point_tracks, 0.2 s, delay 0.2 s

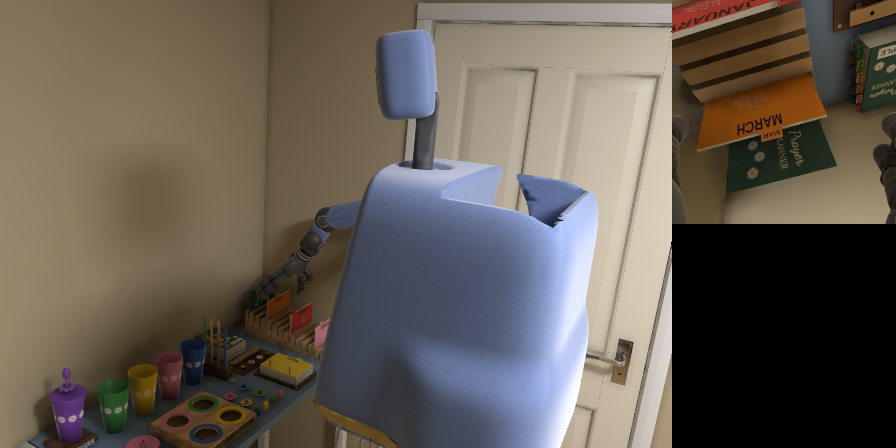R -208 257 2227, -49 76 43, -69 -4 -72, 152, tips 0 -95 175, 15 94 176, -15 93 176. Base. Camera 1034, 6 -96 -26
0: (294.8, 267.7, 2.176)
1: (297.0, 289.7, 2.289)
2: (262.5, 291.4, 2.165)
3: (0.000, -0.095, 0.175)
4: (0.015, 0.094, 0.176)
5: (-0.015, 0.093, 0.176)
base: (0.000, 0.000, 0.000)

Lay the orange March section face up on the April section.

0: (296.4, 271.4, 2.207)
1: (292.3, 285.1, 2.337)
2: (264.4, 294.7, 2.194)
5: (-0.015, 0.094, 0.177)
